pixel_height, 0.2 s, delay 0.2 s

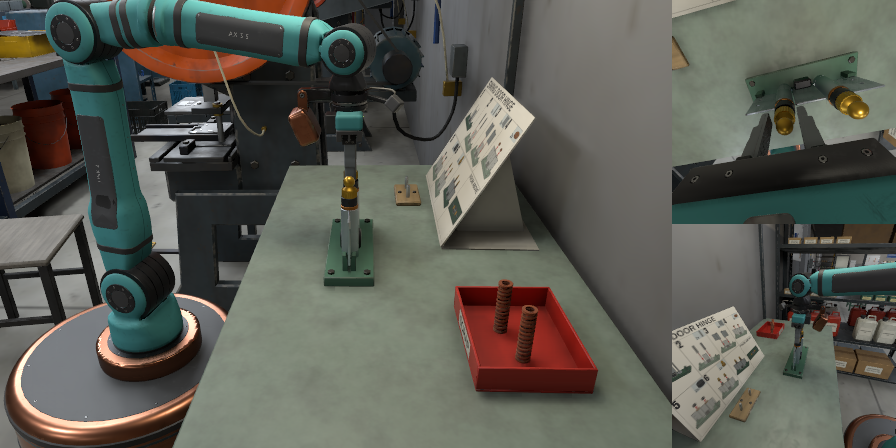R 20 339 973, 0 100 0, -5 0 -100, 36. Camera 498, -1 42 91, 100 2 0

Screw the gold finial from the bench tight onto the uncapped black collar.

R350170159500431500500
